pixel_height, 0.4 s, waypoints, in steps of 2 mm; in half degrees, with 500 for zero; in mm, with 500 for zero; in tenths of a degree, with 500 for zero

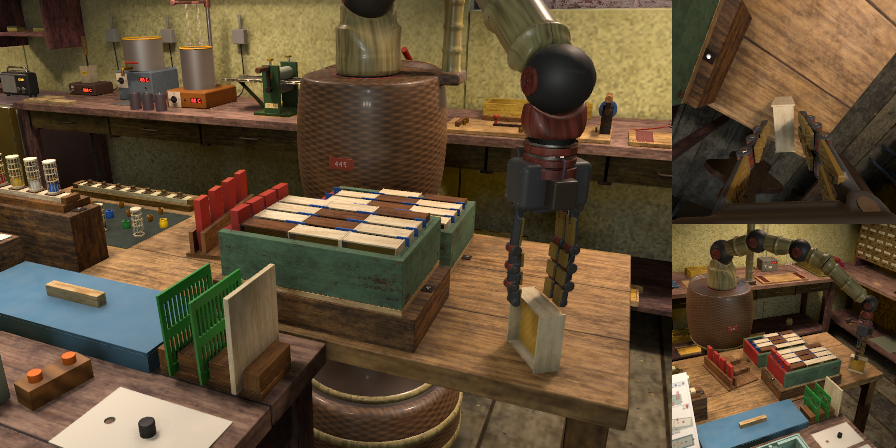R 264 372 739, 0 100 0, 99 0 17, 46. Base. Camera 1211, -1 35 94, 100 2 0

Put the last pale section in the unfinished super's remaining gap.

R534288419500500500482 B500500500
